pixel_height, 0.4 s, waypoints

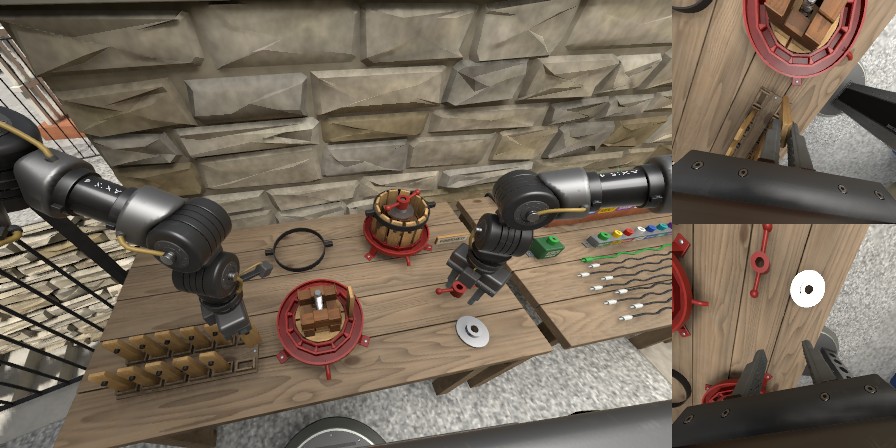R 307 564 309, 0 100 -1, 65 0 -76, 50. L -202 550 221, -1 100 0, 48 1 -88, 11. Base. Camera 776, 0 73 69, 100 0 0

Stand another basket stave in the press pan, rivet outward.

R460290211500500500500 L278283303500424499489 B500500500
